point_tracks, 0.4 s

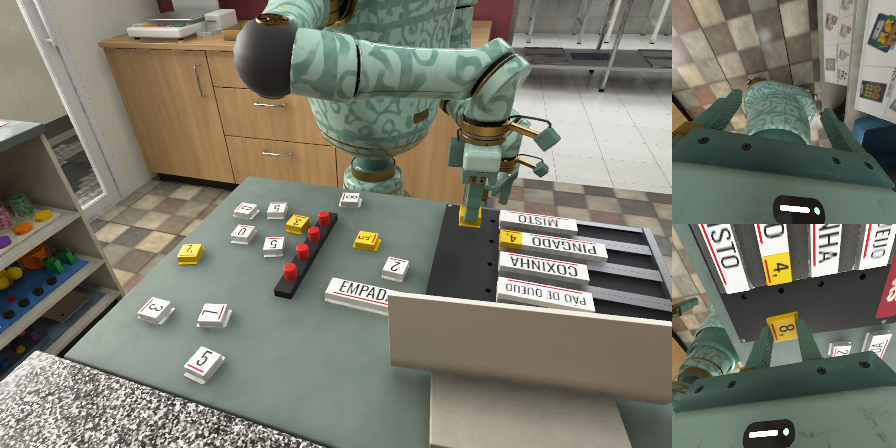R 221 -28 662, 6 81 59, -26 58 -77, 33. L 384 -35 1002, 6 81 59, -70 45 -55, 110. Base. Camera 1312, -6 -81 -58
0: (481.7, 137.1, 0.592)
1: (470.5, 197.2, 0.682)
2: (470.4, 214.9, 0.642)
10: (499.5, 165.4, 0.931)
11: (477.2, 220.5, 0.966)
12: (503.3, 197.9, 1.037)
base: (0.000, 0.000, 0.000)

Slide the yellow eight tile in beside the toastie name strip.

0: (500.7, 130.1, 0.631)
1: (488.4, 192.2, 0.710)
2: (487.9, 198.4, 0.695)
10: (499.6, 165.4, 0.931)
11: (477.2, 220.5, 0.966)
12: (503.3, 197.9, 1.037)
